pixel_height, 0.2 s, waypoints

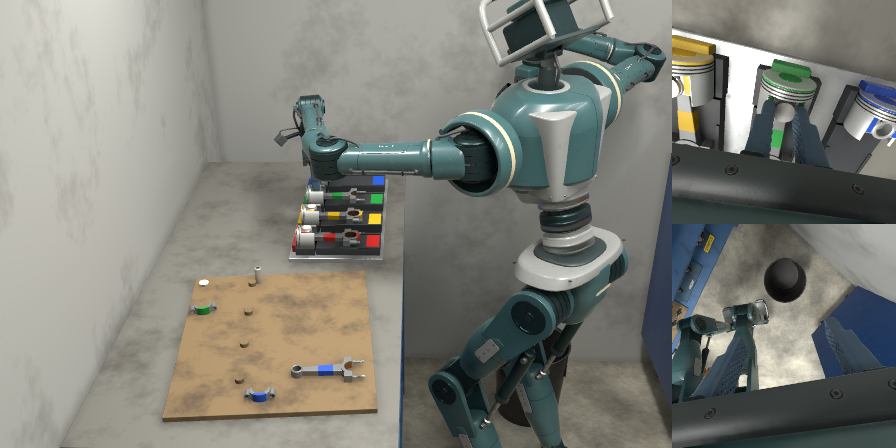R 508 842 2176, 0 100 1, 71 -1 71, 80. L -89 947 1946, 2 100 -1, 9 1 100, 20. Base. Camera 1025, -2 48 88, 100 4 0

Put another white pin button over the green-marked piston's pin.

L316182078499500500515 B500500500
